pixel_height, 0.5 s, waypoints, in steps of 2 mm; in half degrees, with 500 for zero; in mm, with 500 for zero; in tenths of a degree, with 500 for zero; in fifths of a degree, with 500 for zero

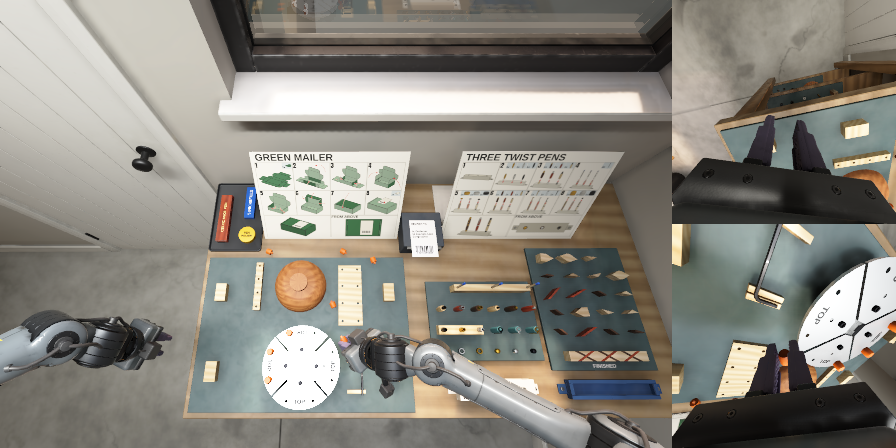R 29 866 4, -40 91 14, -77 -25 -59, 16. L -431 822 4, 0 100 0, 40 0 92, 27. Base. Head 0 69. Camera 1812, 0 93 36, 100 0 0

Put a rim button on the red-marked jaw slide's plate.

R341346479434571540484 L160342495 B500500500
